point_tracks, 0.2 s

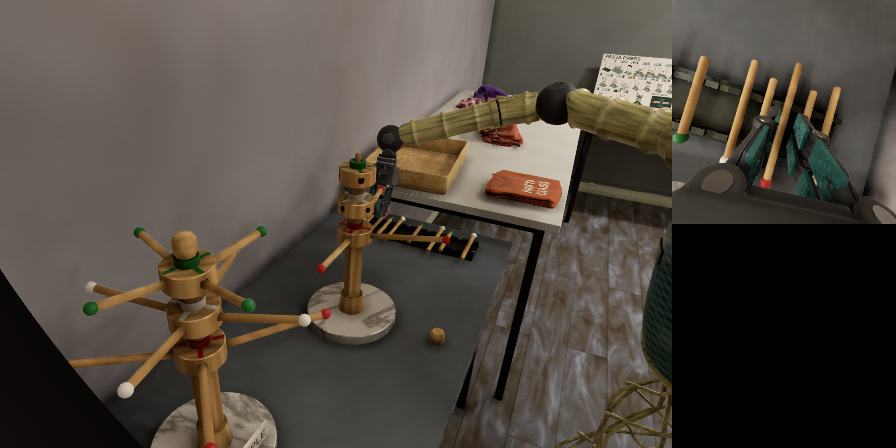R 135 -44 1545, -16 97 20, -89 -23 39, 20. Camera 756, 2 -88 -47
0: (383.4, 172.7, 1.520)
1: (382.6, 210.8, 1.537)
2: (371.0, 208.0, 1.553)

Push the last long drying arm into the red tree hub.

0: (383.3, 175.4, 1.525)
1: (382.5, 213.3, 1.541)
2: (371.0, 210.5, 1.557)
